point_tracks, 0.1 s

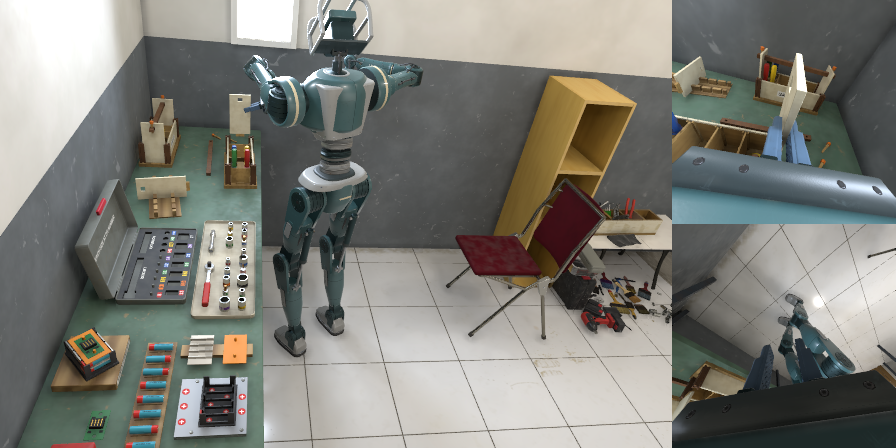R 43 -571 2419, -13 94 32, 95 21 -23, 31. L -414 -531 2316, -96 29 0, -17 -57 81, 7. Base. Camera 1143, 11 -82 -56
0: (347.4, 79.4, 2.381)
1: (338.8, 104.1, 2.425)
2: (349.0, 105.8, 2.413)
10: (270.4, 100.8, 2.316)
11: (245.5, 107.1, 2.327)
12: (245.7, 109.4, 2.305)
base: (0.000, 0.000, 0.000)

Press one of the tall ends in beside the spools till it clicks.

0: (347.5, 79.4, 2.381)
1: (338.9, 104.1, 2.425)
2: (349.0, 105.7, 2.413)
10: (270.3, 101.2, 2.316)
11: (245.5, 107.8, 2.324)
12: (245.6, 109.5, 2.308)
